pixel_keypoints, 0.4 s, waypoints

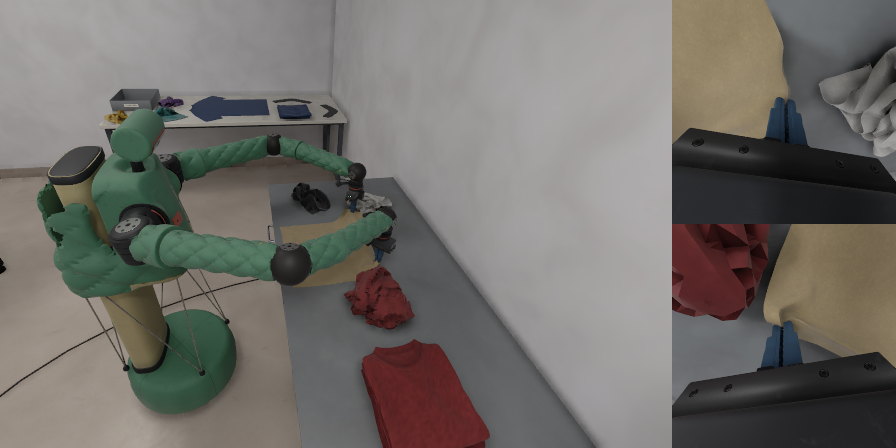R 178 147 1424, -6 81 59, -79 -40 47, 2. L 85 -72 1690, -6 81 59, 46 -50 73, 2. Base. Camera 1814, 5 -81 -58

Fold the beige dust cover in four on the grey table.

R545517500544553498538548502 L518446500516477498515478503 B500500500
